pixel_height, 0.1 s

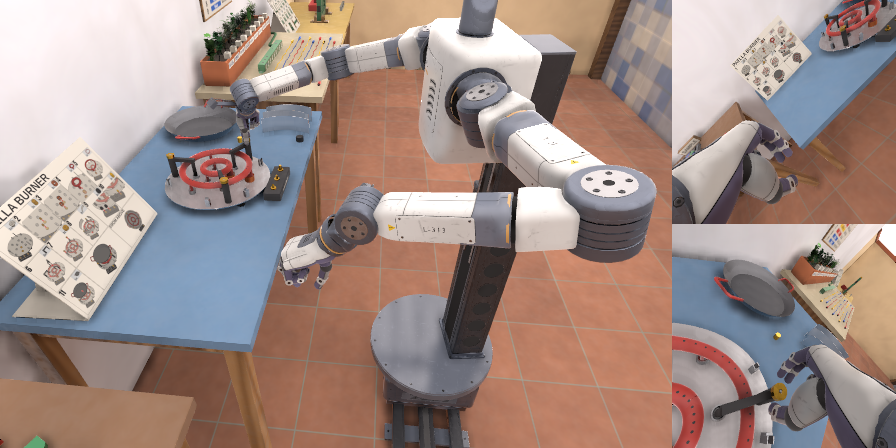R -320 703 1360, -1 100 0, -22 0 98, 36, tips 15 21 124, 24 73 125, 7 72 125, -10 40 64, -22 39 59. L -57 596 570, 0 100 1, 95 0 -31, 25, tips 15 -27 124, 24 -67 126, 7 -67 126, -10 -40 66, -21 -40 60. Base. Camera 819, 0 63 78, 100 1 0

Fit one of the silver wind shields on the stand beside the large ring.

R245136120500492500499t500500500i500500500m499500500r500500501l500500500 L307279223500500500499t500500500m500500500r500500500l500500499 B500500500
